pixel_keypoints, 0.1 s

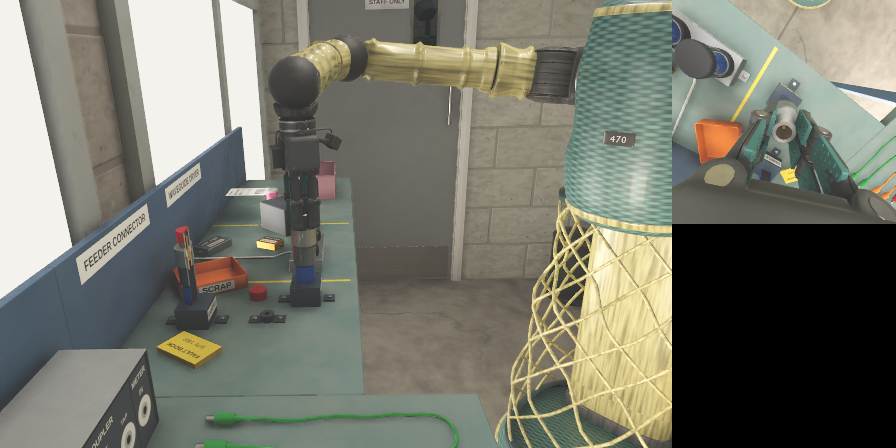R -60 -16 895, 3 94 33, 30 31 -90, 25. Base. Camera 449, -3 -94 -33

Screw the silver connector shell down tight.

R462388499467483488465488512 B500500500
